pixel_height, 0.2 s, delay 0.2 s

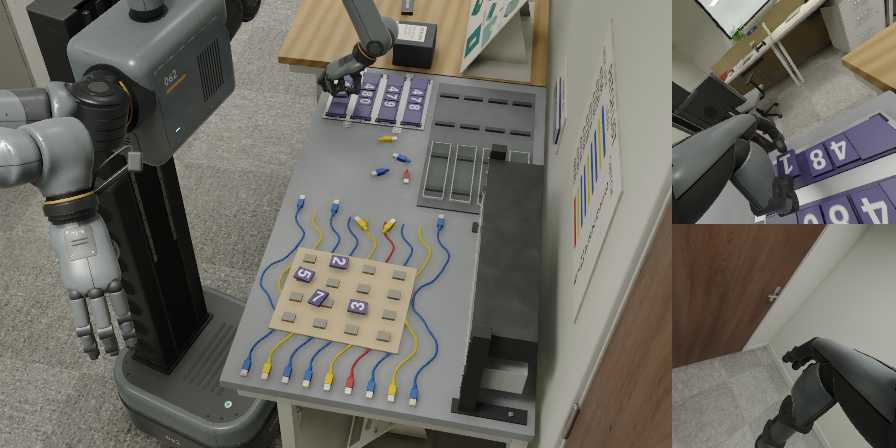R -299 814 614, -1 100 0, 31 0 -95, 96, tips 17 -13 122, 29 106 123, 6 107 125, -18 107 121. L -3 1260 1648, -1 100 -2, 100 1 1, 18, tips 17 -22 108, 26 -70 110, 6 -45 64, -14 -42 57. Base. Camera 1296, -1 73 68, 100 1 0

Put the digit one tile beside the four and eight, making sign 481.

R114307482 L339097022501503499485t501494498i500507497m500500500r500500500
